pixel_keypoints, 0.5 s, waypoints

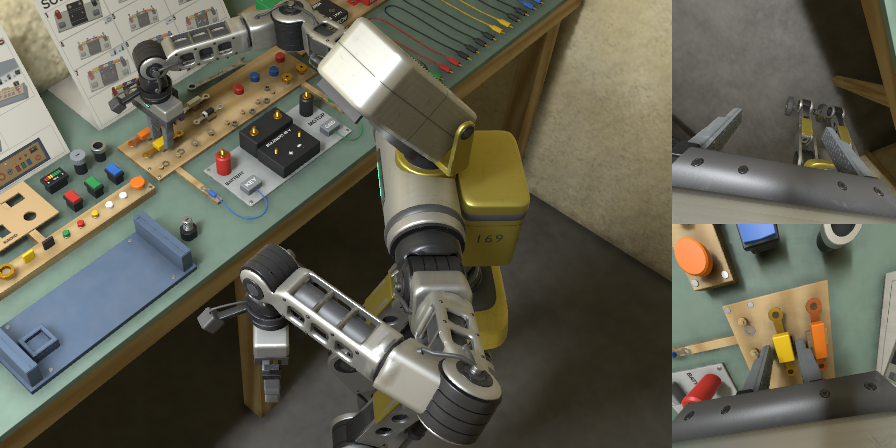R -367 -183 1942, -4 65 76, -74 -53 42, 32. L -94 198 1350, -4 64 76, -5 -77 64, 110. Base. Camera 2279, 4 -64 -76

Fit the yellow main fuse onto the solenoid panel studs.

R320309502330376506324369499 L434630500
